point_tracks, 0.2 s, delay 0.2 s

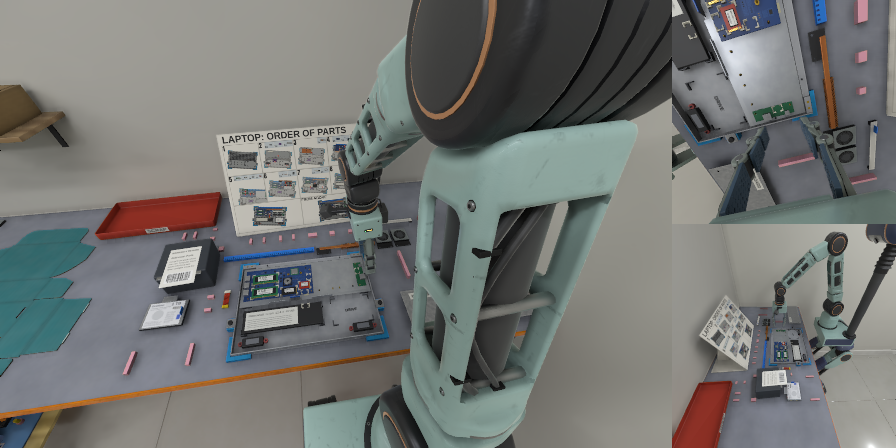R 81 86 660, 13 70 70, -15 -69 71, 56. Base. Camera 1384, 0 -72 -69
0: (363.3, 224.1, 0.575)
1: (369.4, 267.9, 0.633)
2: (362.6, 245.0, 0.687)
base: (0.000, 0.000, 0.000)

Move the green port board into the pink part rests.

0: (358.6, 231.5, 0.577)
1: (365.3, 274.7, 0.634)
2: (358.8, 251.5, 0.689)
